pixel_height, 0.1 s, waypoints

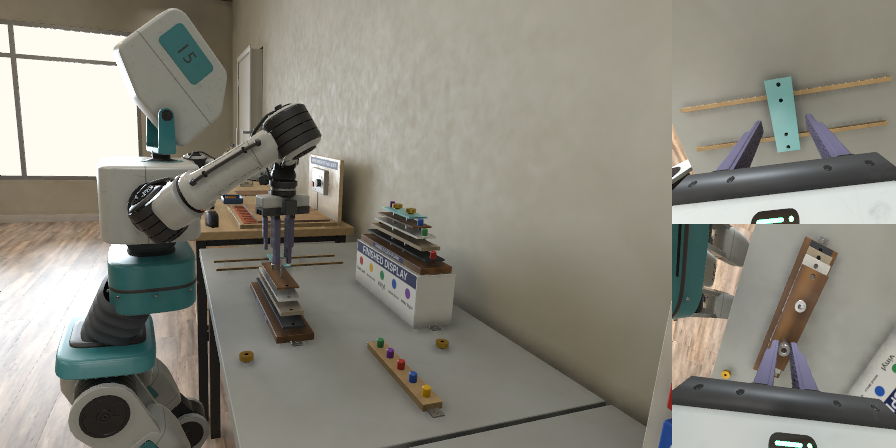R -125 322 1121, 0 100 0, 83 0 56, 21. L -194 411 1609, 1 100 1, 95 -1 33, 79. Base. Camera 477, 1 20 98, 100 -4 0

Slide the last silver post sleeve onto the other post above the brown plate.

R281261147500500500479 L277244067500499500500 B500500500
